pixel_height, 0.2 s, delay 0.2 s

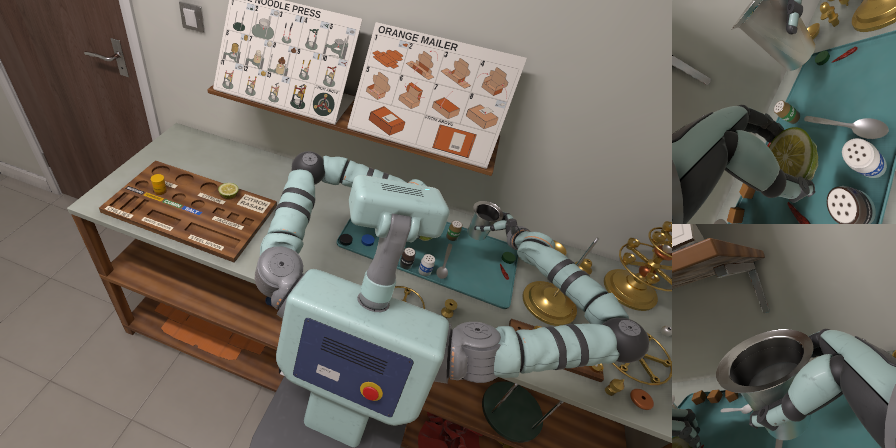R 519 859 922, -70 49 52, 60 0 80, 58, tips 13 0 105, 17 70 105, 3 70 105. L 359 918 923, 0 100 0, -79 0 -62, 52, tips 13 -6 105, 17 -71 105, 4 -70 105. Base. Camera 1056, 7 70 71, 100 -9 0

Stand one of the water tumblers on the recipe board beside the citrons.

R483220196500500500486t501529499i500480496m500490498 L425230137500500500485t500488500i499508499m500505499 B499510500
